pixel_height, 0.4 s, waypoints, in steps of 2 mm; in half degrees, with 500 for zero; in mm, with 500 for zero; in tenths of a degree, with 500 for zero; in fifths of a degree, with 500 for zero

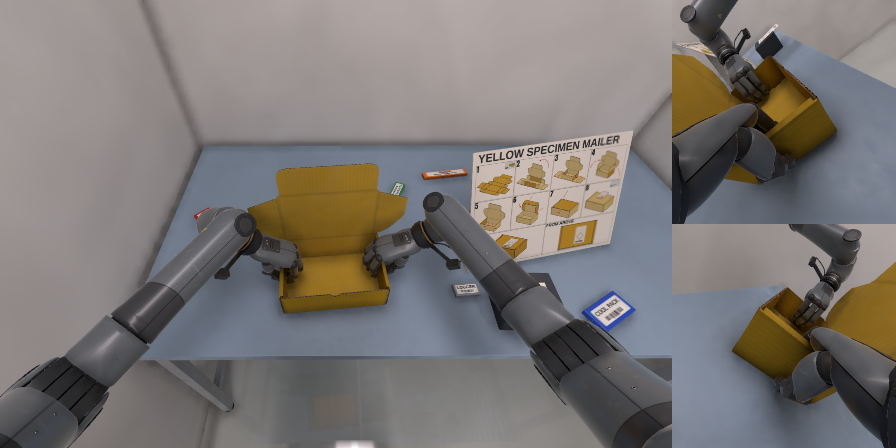R 111 695 429, -21 98 -1, -97 -21 -8, 6, tips 17 38 122, 25 60 124, 6 62 124, -14 62 121. L -124 683 405, 1 100 2, -100 1 -8, 4, tips 17 -34 122, 24 -54 124, 6 -55 124, -13 -55 121. Base. Head 0 50. Camera 1492, 0 77 64, 100 0 0

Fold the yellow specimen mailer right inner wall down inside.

R379272395500500501494t501507498i500494498m500498500r500498499 L285276404500500500501t500501500i500499500m500499500r500499500 B500500500
